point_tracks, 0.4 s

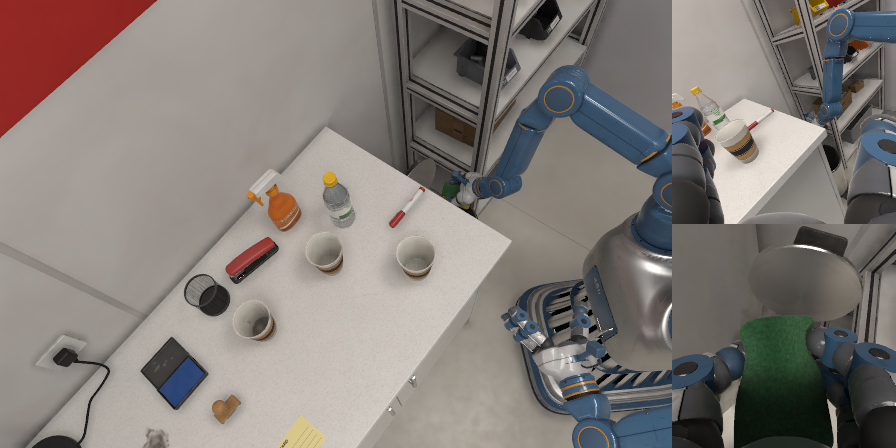R 376 -105 1566, -43 3 90, 47 -85 26, 37, tips 0 -32 115, 15 26 117, -15 29 117. L 393 169 908, -17 -84 51, 98 -8 21, 115, tips 0 72 116, 15 -71 117, -15 -71 117. Camera 2076, -17 -42 -89
0: (479.1, 186.5, 1.458)
1: (449.2, 197.6, 1.559)
2: (456.5, 182.8, 1.573)
3: (0.000, -0.032, 0.115)
4: (0.015, 0.026, 0.117)
5: (-0.015, 0.029, 0.117)
10: (574.9, 379.8, 0.847)
11: (579.2, 310.4, 0.922)
12: (514.7, 318.8, 0.894)
13: (0.000, 0.072, 0.116)
14: (0.015, -0.071, 0.117)
15: (-0.015, -0.071, 0.117)

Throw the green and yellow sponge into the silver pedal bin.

0: (476.0, 198.3, 1.553)
1: (449.1, 206.4, 1.656)
2: (454.5, 196.2, 1.668)
3: (0.000, -0.027, 0.113)
4: (0.015, 0.022, 0.115)
5: (-0.015, 0.024, 0.115)
10: (574.9, 379.8, 0.847)
11: (579.3, 310.4, 0.922)
12: (514.8, 318.7, 0.894)
